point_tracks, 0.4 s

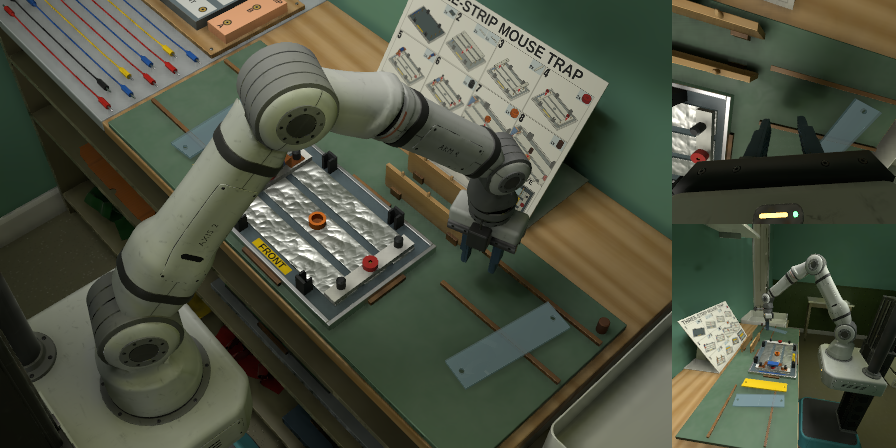R 230 56 1359, 1 63 78, 88 37 -31, 36. Base. Camera 1181, -1 -63 -78
0: (488.9, 210.1, 1.266)
1: (462.9, 251.3, 1.368)
2: (495.2, 264.7, 1.351)
base: (0.000, 0.000, 0.000)

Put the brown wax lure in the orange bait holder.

0: (554.9, 232.3, 1.241)
1: (523.4, 272.6, 1.343)
2: (557.1, 286.5, 1.326)
